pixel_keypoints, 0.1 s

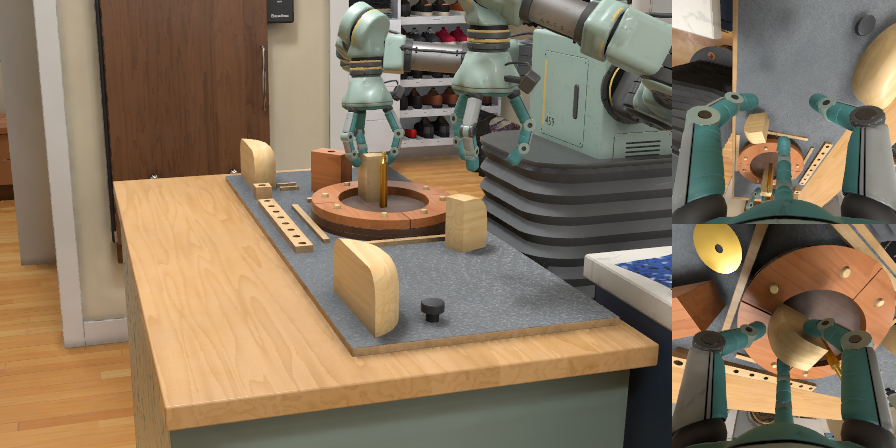R 62 -124 1759, 4 99 16, 27 14 -95, 50, tips 0 -32 146, 30 16 146, -29 16 147. L 211 -97 1346, 0 96 28, -50 24 -83, 66, tips 0 41 147, 36 -21 146, -36 -21 146. Base. Camera 479, 0 -96 -28

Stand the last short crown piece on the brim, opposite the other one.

R529279499525374500538378497t500499500i500500500m500500500 L645282541638410543645395538t500496499i495503499m505503500 B500500500
